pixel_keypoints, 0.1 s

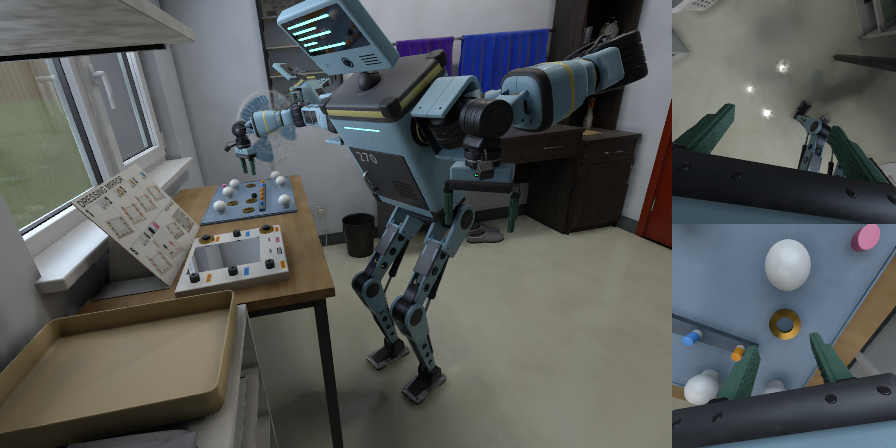R -427 -257 1719, 10 91 41, -73 -21 65, 59. L 296 -5 724, 10 92 39, -85 -12 51, 110. Base. Camera 474, -9 -92 -39

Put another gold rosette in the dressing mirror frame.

R408391504418428504409425504 L644411500 B500500500
